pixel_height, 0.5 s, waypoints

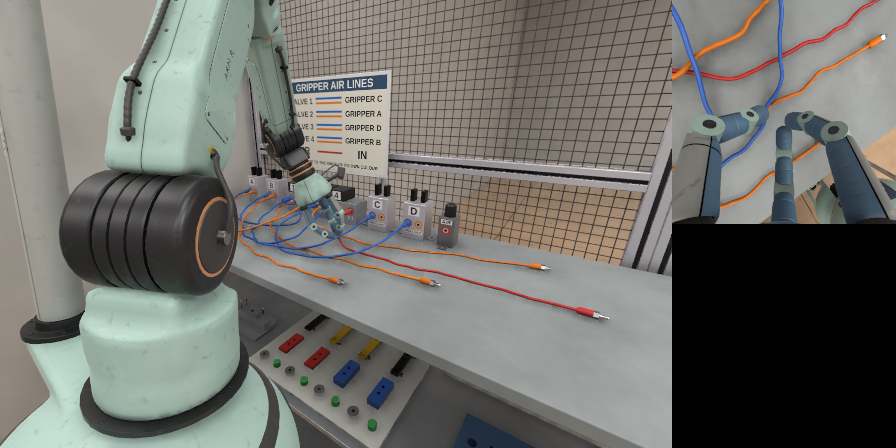R -10 282 726, 44 90 -5, -4 -3 -100, 15, tips 0 -27 147, 9 5 147, -8 5 147. Base. Camera 366, -1 34 94, 100 2 0

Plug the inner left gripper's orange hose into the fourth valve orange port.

R314252063499552502501i500500500m500500500 B500500500
